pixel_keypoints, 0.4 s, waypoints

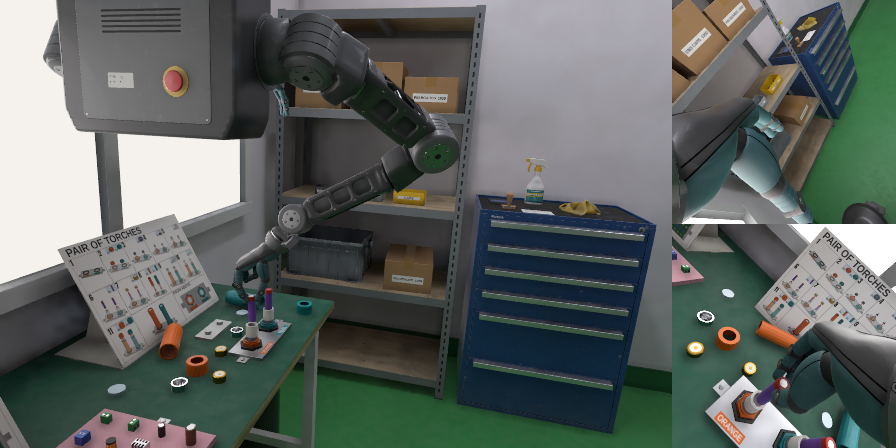R -206 177 1077, -4 97 23, -100 -4 -1, 10, tips 15 33 124, 23 59 126, 6 58 125, -11 43 56. L -216 -378 1482, -5 97 23, -77 11 -63, 96, tips 15 12 123, 21 -106 124, 4 -106 125, -13 -107 122. Base. Camera 563, 4 -97 -22

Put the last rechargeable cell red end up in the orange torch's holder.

R417538503420609501412608501t501512497i499494498m500494497r500500500 L436275500 B500500500
